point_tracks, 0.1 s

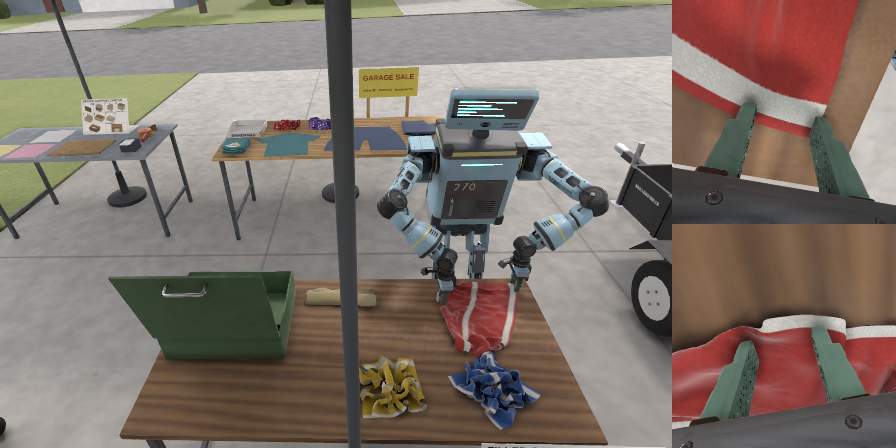R 452 314 1733, 6 83 56, 3 -56 83, 43. L 780 267 1780, 5 83 55, 6 -55 83, 43. Base. Camera 1265, -5 -83 -56
0: (444.1, 275.5, 1.666)
1: (442.8, 302.2, 1.707)
2: (440.1, 291.7, 1.759)
10: (519.3, 262.7, 1.713)
11: (511.7, 279.3, 1.806)
12: (516.1, 289.1, 1.753)
base: (0.000, 0.000, 0.000)

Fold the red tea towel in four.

0: (444.0, 276.1, 1.667)
1: (442.8, 302.7, 1.708)
2: (440.1, 292.2, 1.761)
10: (519.2, 263.1, 1.715)
11: (511.6, 279.7, 1.807)
12: (516.0, 289.5, 1.755)
